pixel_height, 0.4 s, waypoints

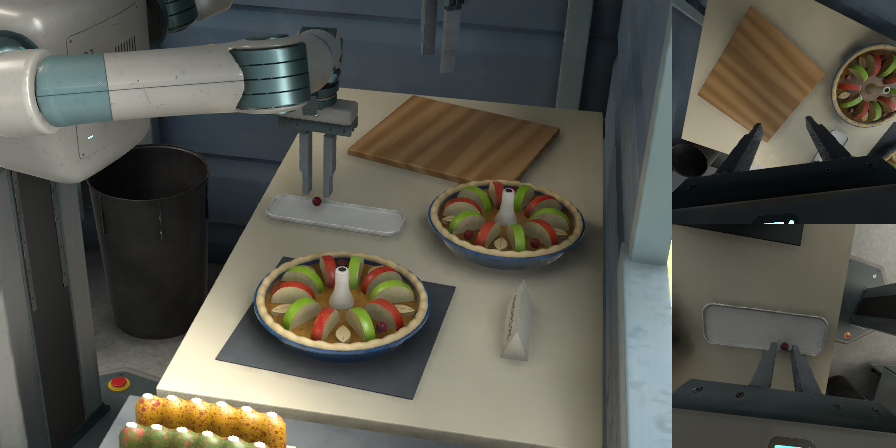R -22 918 1693, 0 100 0, -96 0 30, 26. L 193 737 1861, 0 100 0, 32 0 -95, 80. Base. Camera 958, 1 51 86, 100 -1 0

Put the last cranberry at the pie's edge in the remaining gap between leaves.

R316194024500500500496 L437056221 B500500500
